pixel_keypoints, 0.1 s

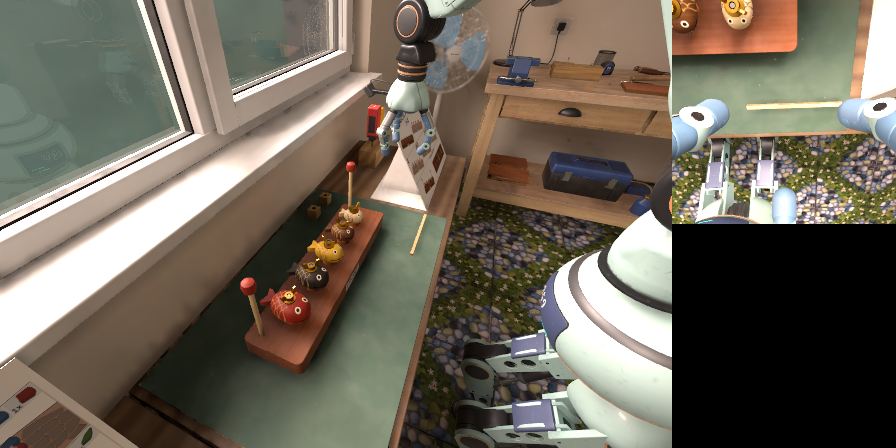R 156 -189 734, -1 77 63, 83 -35 44, 78, tips 0 -47 146, 41 23 146, -40 24 146. Base. Camera 592, -1 -78 -63

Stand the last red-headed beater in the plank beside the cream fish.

R572303498549390495581373499t500499500i501501500m499501500
